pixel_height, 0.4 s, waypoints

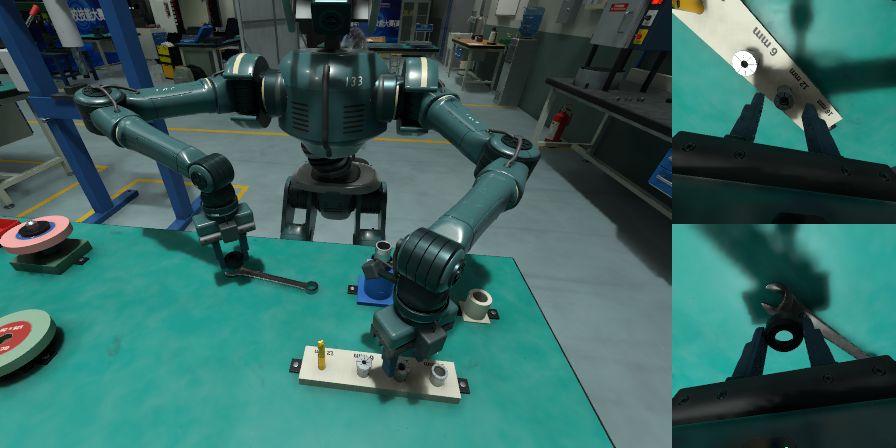R -226 457 510, 1 100 -1, 86 0 51, 41. L 110 445 264, -1 100 -1, 89 1 45, 46. Base. Camera 515, 0 58 82, 100 -1 0

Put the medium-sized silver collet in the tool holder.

R233257059500500500489 L401363057499500499500 B500500500
